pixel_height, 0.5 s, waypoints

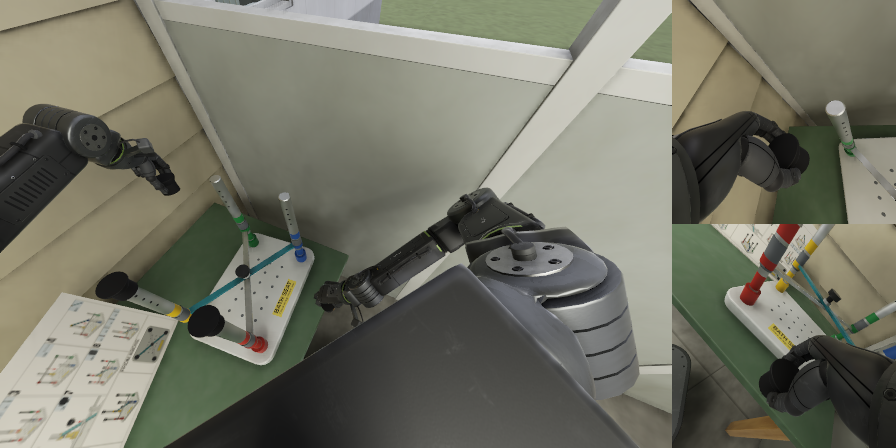R -21 718 190, 0 100 0, -98 0 22, 28, tips 13 19 104, 19 60 105, 5 60 105, -8 36 47, -19 35 43. L -416 397 390, 9 99 -14, 29 -16 -94, 29, tips 12 -19 104, 20 -61 105, 5 -61 105, -9 -36 47, -18 -35 42. Base. Camera 831, 0 82 57, 100 0 0

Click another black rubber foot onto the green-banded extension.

R328303114500500500485t501519495i500490498m499490497r500500500l500500500 L206167433516520507485t501483496i500510498m499509497r500500500l501501501 B500500500
